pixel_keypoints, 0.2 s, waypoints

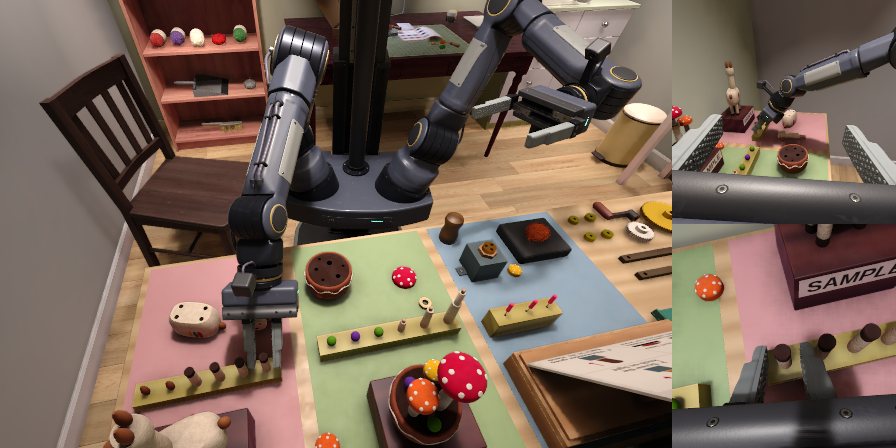R -114 213 534, 2 100 9, -100 3 -5, 28. L 271 -160 541, -92 31 -22, -37 -58 72, 110. Base. Camera 591, 2 -69 -73

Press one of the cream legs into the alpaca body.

R425588500434699498422699501 L724325500639330500698375500 B500500500
